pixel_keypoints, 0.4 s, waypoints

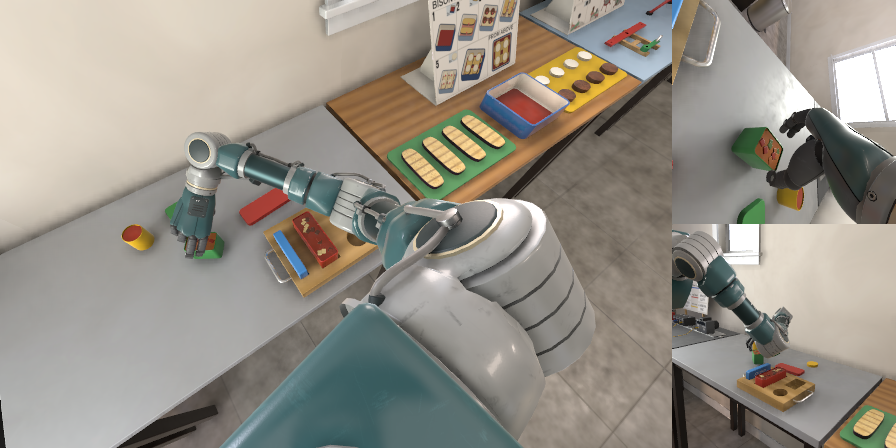R -328 30 669, -48 42 77, 4 89 -46, 63, tips 15 8 124, 24 86 126, 6 86 125, -10 41 66, -21 39 60. Base. Camera 687, 0 -47 -88

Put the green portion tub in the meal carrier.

R374494546370501541363551538t500500500i500499500m500500500r500500499l500500500 B500500500
